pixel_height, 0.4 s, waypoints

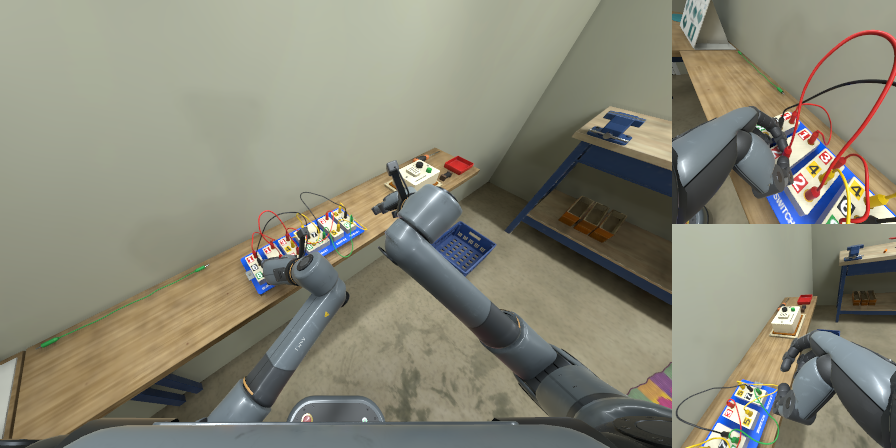R 115 391 418, -54 70 46, 75 16 64, 7, tips 17 30 107, 25 63 109, 6 44 75, -13 40 67. L -161 565 366, -7 70 71, 96 -16 25, 0, tips 17 -35 108, 25 -56 110, 6 -45 63, -14 -43 57. Base. Head 0 48. Camera 624, 0 74 67, 100 0 0

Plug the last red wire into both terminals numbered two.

R380204233500500500499t500500500i500500500m500500500r500500500 L281260053t505475483i498523482m500500500r500500499
